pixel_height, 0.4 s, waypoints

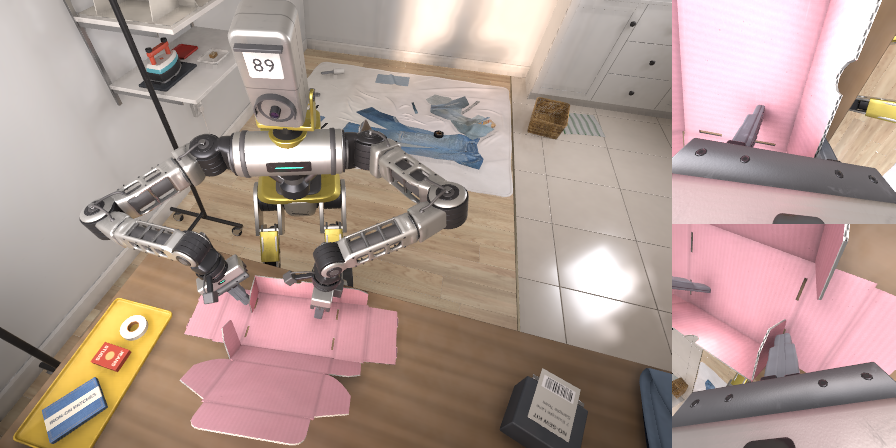R -233 806 436, 38 92 -8, -84 31 -45, 0. L -42 835 437, -13 99 2, 14 0 99, 53. Base. Camera 850, 0 76 65, 100 0 0

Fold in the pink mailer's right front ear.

R265293051487473483501 L320305000505500499501 B499500500
